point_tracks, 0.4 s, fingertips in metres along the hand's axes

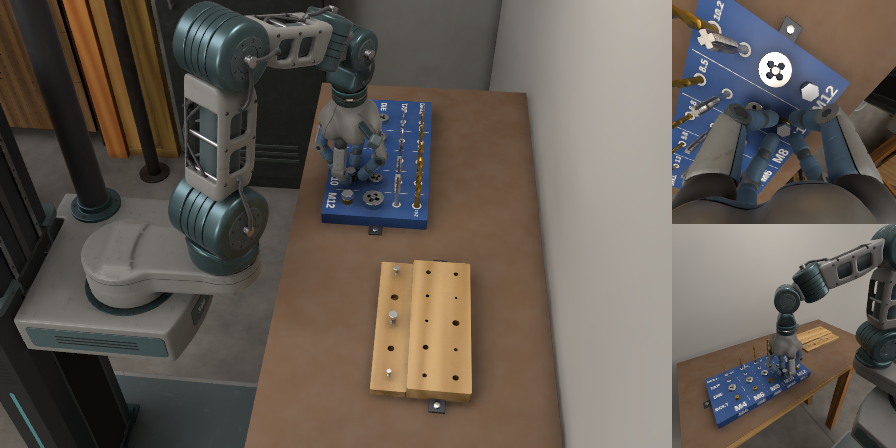R 26 -101 1408, 2 70 71, -94 -24 26, 27, tips 0 -23 157, 23 0 157, 0 23 157, -23 0 158. Base. Camera 980, -2 -70 -71
0: (348.9, 115.4, 1.323)
1: (361.7, 170.9, 1.402)
2: (337.3, 165.2, 1.414)
3 thumb: (0.000, -0.023, 0.157)
4 index: (0.023, 0.000, 0.157)
5 middle: (0.000, 0.023, 0.157)
6 ring: (-0.023, 0.000, 0.158)
base: (0.000, 0.000, 0.000)

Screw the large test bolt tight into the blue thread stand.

0: (349.1, 114.9, 1.322)
1: (358.2, 163.9, 1.415)
2: (340.8, 171.3, 1.401)
3 thumb: (0.000, -0.018, 0.157)
4 index: (0.018, 0.000, 0.157)
5 middle: (0.000, 0.018, 0.157)
6 ring: (-0.017, 0.000, 0.158)
